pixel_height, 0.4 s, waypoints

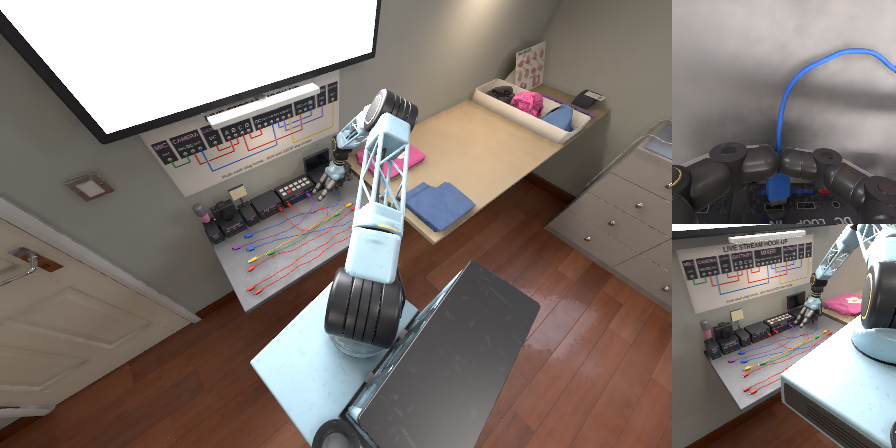R -10 968 936, -14 99 -5, -77 -14 -63, 0, tips 0 -16 157, 30 123 158, 0 5 159, -30 114 166. Base. Camera 994, 0 81 59, 100 0 0

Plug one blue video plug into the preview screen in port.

R334188025499500500500t500510494i500502498m500489493r500505495 B500500500
